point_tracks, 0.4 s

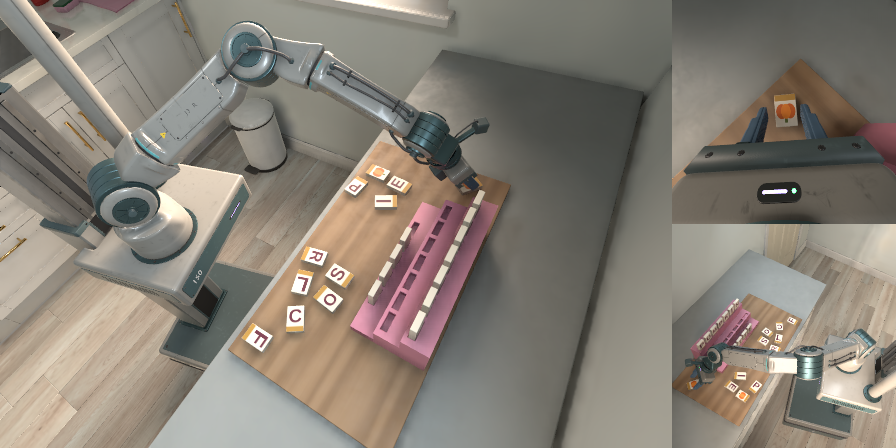R 310 -112 833, 63 25 74, 32 77 -54, 47. Base. Camera 718, -11 -55 -83
0: (446.0, 155.4, 0.744)
1: (458.7, 165.8, 0.851)
2: (473.6, 185.6, 0.814)
base: (0.000, 0.000, 0.000)

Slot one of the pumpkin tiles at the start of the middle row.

0: (445.6, 164.3, 0.761)
1: (457.9, 173.3, 0.868)
2: (472.6, 192.9, 0.832)
